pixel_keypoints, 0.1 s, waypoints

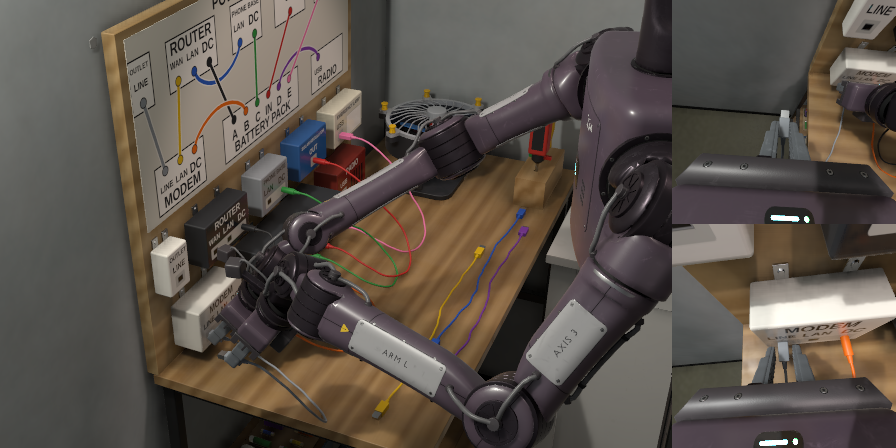R -206 193 1697, -54 56 63, 43 -45 78, 24. L -151 200 1461, -51 59 62, 42 -46 78, 14. Base. Camera 1085, -1 -86 -50

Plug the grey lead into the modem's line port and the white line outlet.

R425601491386664492399644492 L438631500404687496398698504 B500500500
